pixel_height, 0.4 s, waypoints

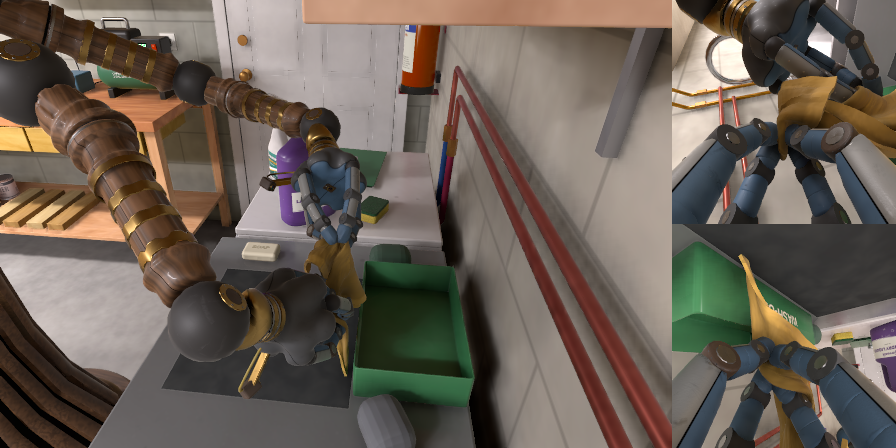R -9 485 514, 44 60 67, -26 -63 73, 10, tips 0 -25 185, 6 -12 178, -10 4 174, -14 -7 182. L 3 365 555, 13 29 -95, -65 75 14, 3, tips 0 12 180, 15 -2 181, 4 -10 181, -11 6 181. Base. Camera 610, 0 52 85, 100 0 0

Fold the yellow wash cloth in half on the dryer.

R331297151499498492491t500542474i465512471m511472478r545507465 L335222270497499499497t500471480i456501466m496543465r544494465 B500500500
